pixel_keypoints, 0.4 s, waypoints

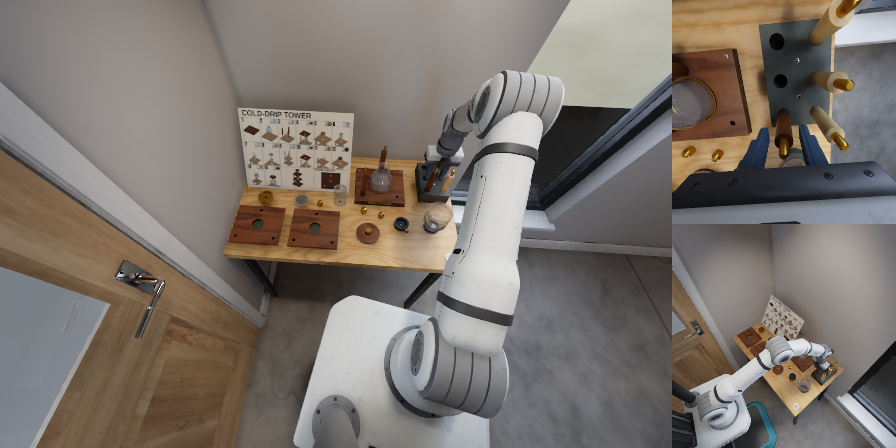R 357 -176 939, 0 52 85, 100 7 -4, 38. Camera 844, 0 -52 -86

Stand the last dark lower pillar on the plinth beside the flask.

R607391505591428504600428505
